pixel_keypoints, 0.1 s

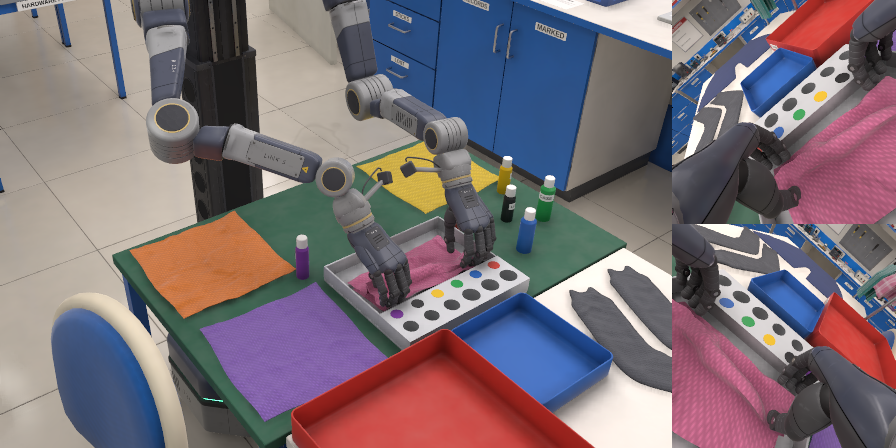R 97 121 1434, 4 80 60, 70 41 -59, 37, tips 15 21 125, 21 72 126, 4 74 125, -13 73 122, -27 75 110. L 245 60 1523, -5 83 55, -47 -51 72, 37, tips 15 -21 124, 21 -72 126, 5 -75 126, -12 -73 122, -27 -75 109. Base. Camera 958, 0 -82 -57

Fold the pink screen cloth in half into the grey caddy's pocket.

R550518499538581500563604498t500500500i500500500m499500500r500499500l500500500 L629467499612530501630555498t500499500i500500500m500501499r500501500l500500500 B500500500
